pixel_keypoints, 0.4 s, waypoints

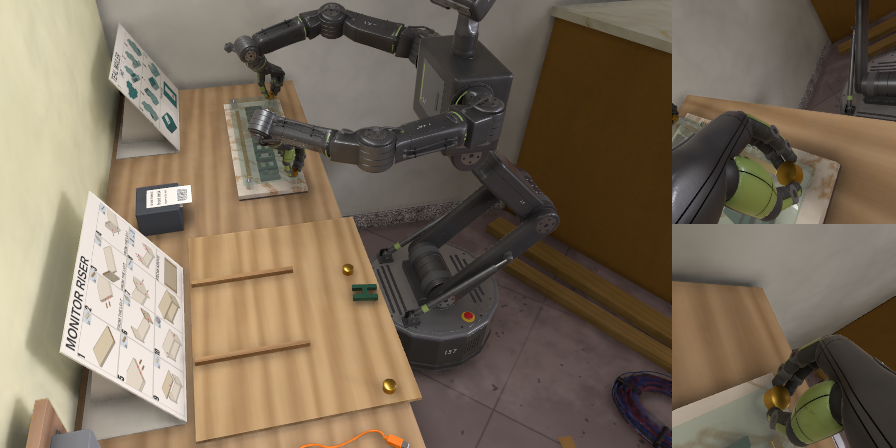R -228 -454 1946, -1 76 65, 61 -51 61, 19, tips 14 30 124, 23 64 125, 6 63 125, -10 43 56, -22 42 51. L -122 -154 1597, -2 76 65, -48 57 -67, 19, tips 15 -31 124, 24 -64 125, 7 -65 126, -10 -43 56, -22 -42 51. Base. Camera 984, 1 -76 -65

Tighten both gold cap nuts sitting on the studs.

R431253500431304503436301496t505515496i499493498m500493497r500500500l501499501 L454362499453420503459415495t497496499i499503499m499505499r499501500l500500500 B500500500
